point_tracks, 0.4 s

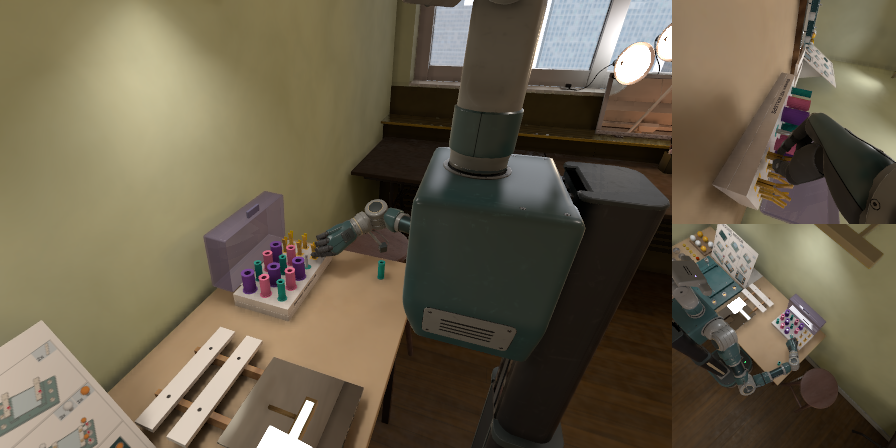R -61 86 1105, -81 30 50, -36 42 -83, 1, tips 16 34 124, 16 56 126, 7 44 67, -10 42 59, -22 40 54. Base. Camera 687, -1 -87 -49
0: (347.4, 240.2, 1.044)
1: (316.6, 249.3, 1.113)
2: (313.9, 252.5, 1.096)
3: (0.016, 0.034, 0.124)
4: (0.016, 0.056, 0.126)
5: (0.007, 0.044, 0.067)
6: (-0.010, 0.042, 0.059)
7: (-0.022, 0.040, 0.054)
base: (0.000, 0.000, 0.000)

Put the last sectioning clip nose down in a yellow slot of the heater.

0: (347.5, 240.4, 1.044)
1: (317.3, 248.9, 1.117)
2: (313.5, 253.4, 1.093)
3: (0.015, 0.030, 0.124)
4: (0.015, 0.063, 0.126)
5: (0.007, 0.043, 0.069)
6: (-0.010, 0.041, 0.061)
7: (-0.022, 0.040, 0.056)
